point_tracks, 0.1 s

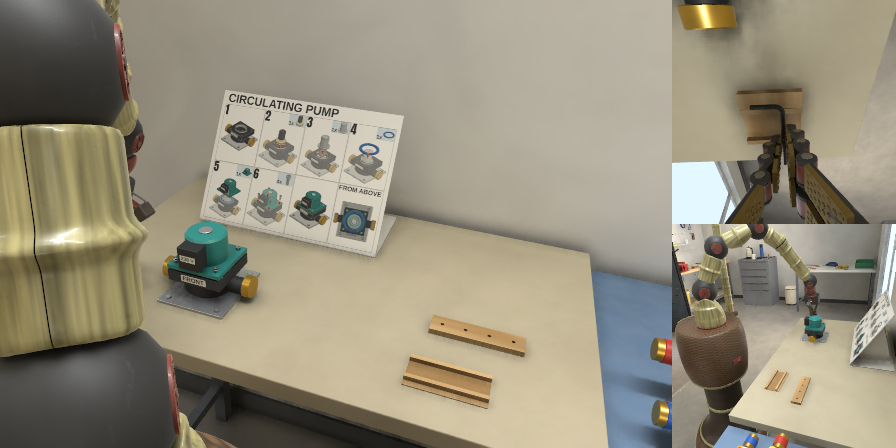R -449 62 1014, -37 74 56, -34 45 -83, 5. Base. Camera 618, 4 -87 -49
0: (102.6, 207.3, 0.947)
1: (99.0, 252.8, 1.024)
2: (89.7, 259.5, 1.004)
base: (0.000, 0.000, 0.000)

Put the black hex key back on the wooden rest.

0: (102.8, 209.1, 0.949)
1: (98.3, 255.1, 1.025)
2: (90.8, 260.5, 1.008)
